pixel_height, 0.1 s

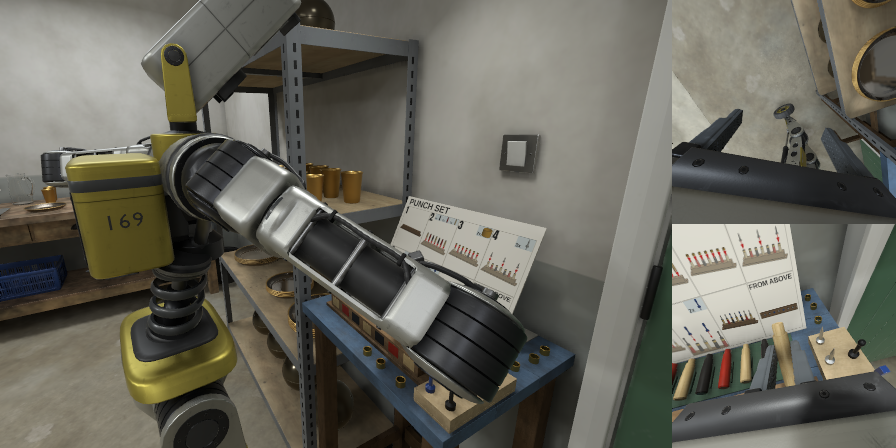R 198 371 611, 77 53 36, 44 -2 -90, 20. L -454 338 1020, 0 100 0, 100 0 -8, 110. Base. Camera 482, 0 28 96, 100 2 0

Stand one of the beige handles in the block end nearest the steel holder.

R430313114508501484480 B500500500
